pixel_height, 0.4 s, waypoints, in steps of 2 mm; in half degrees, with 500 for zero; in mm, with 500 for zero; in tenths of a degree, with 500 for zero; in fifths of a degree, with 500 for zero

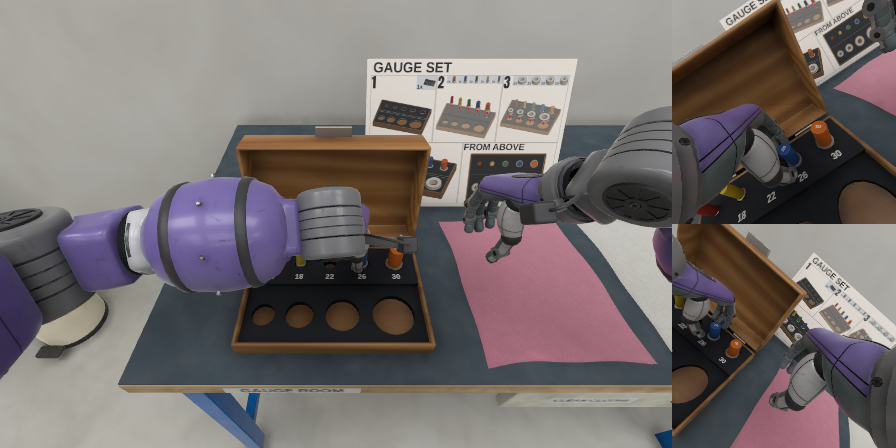R 212 330 292, 0 100 0, -17 0 99, 41, tips 15 19 125, 21 75 125, 4 74 126, -12 75 122. L 39 413 331, 10 99 4, -9 5 -100, 36, tips 15 -21 124, 21 -73 125, 4 -72 125, -13 -71 122. Base. Head 0 46. Camera 1291, 0 72 70, 100 0 0

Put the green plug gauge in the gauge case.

R484238480500500500501t500500500m500500500r500500500 L358250443500500500501t500500500i500501500m500500500r500499500 B500500500 E500500
